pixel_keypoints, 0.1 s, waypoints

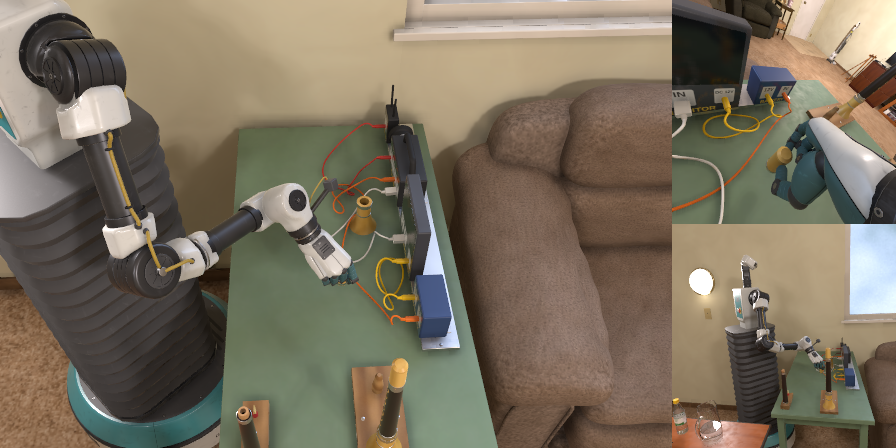R 9 111 1346, 13 54 83, 69 56 -47, 9, tips 17 30 107, 18 63 108, 7 45 62, -10 43 56, -22 42 51. Base. Camera 1922, 1 -65 -76

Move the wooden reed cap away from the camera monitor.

R496539510500576507506583511t500504498i501493497m500500500r500500500l501499500 B500500500
